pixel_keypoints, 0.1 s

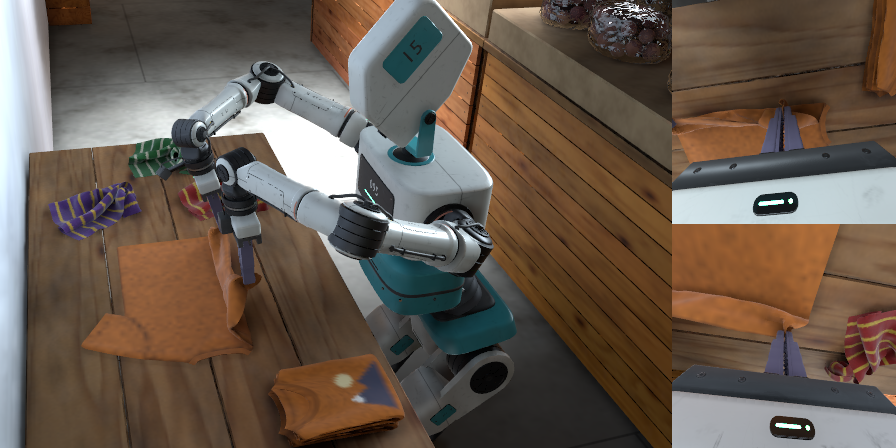R -268 3 1848, 20 78 60, -32 -52 79, 3. L -182 107 1606, 2 83 55, 31 52 -79, 4. Base. Camera 1864, 6 -84 -53

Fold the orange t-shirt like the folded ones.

R378438502392502503390497500 L418500504423576505422569502 B500500500
